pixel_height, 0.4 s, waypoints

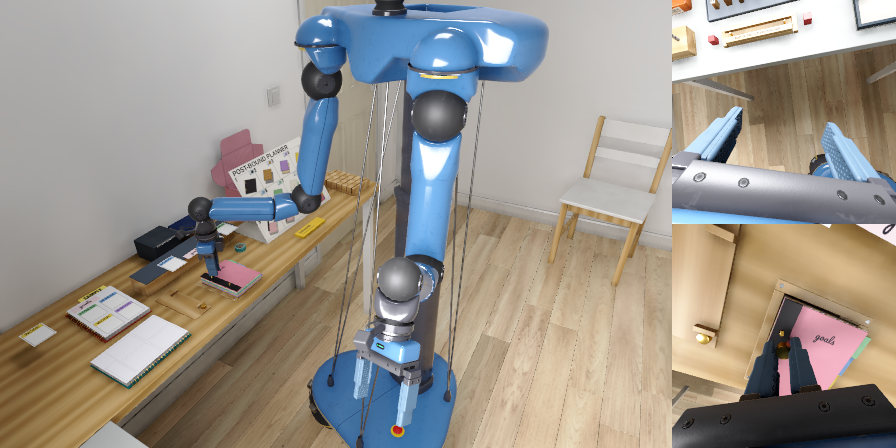R -429 856 1179, 0 100 0, -2 0 100, 17. L 54 674 516, -16 89 -43, -65 23 72, 94. Base. Camera 919, -2 51 86, 100 4 0

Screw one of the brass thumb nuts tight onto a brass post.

R213269061500499500483 L381403245 B500500500
